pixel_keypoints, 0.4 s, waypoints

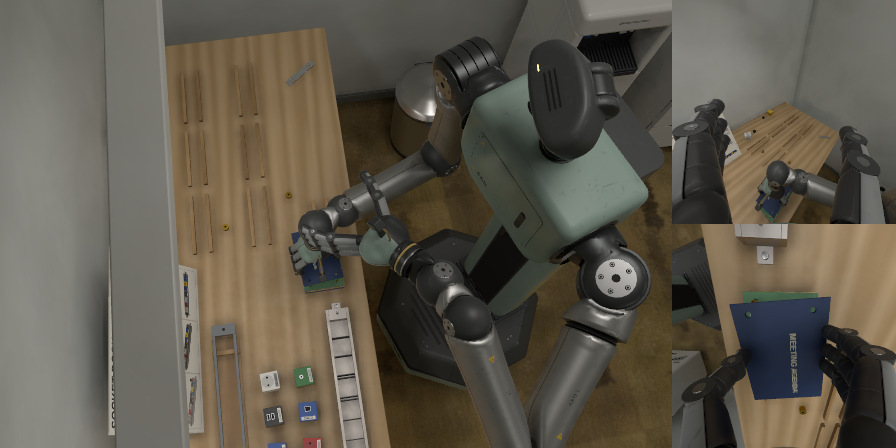R -46 89 1738, 0 35 94, -97 24 -8, 80, tips 0 -47 145, 23 50 147, 0 50 147, -23 50 147. L 5 -30 1215, -71 -55 45, 68 -71 20, 126, tips 0 76 145, 23 -74 147, 0 -74 147, -23 -74 147. Base. Camera 1758, -1 -33 -94

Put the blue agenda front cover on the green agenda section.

R482524510499542509468549511t500515499i500494500m500493500r500492500 L551529500529431500474517500 B500500500
